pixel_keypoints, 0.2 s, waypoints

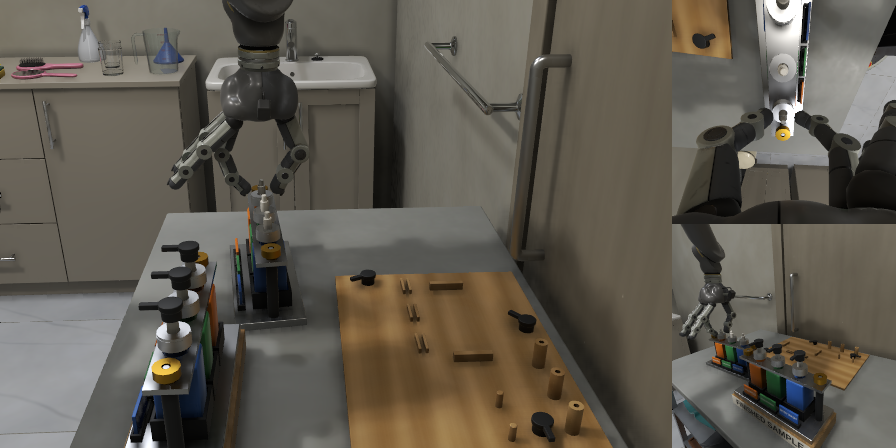R -116 -66 1072, -3 91 42, -99 2 -12, 28, tips 0 -27 176, 30 125 156, 0 25 178, -30 125 157. Camera 537, 0 -91 -42

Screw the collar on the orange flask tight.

R423328503438441502412441504t500502500i500499500m500498500r500501500
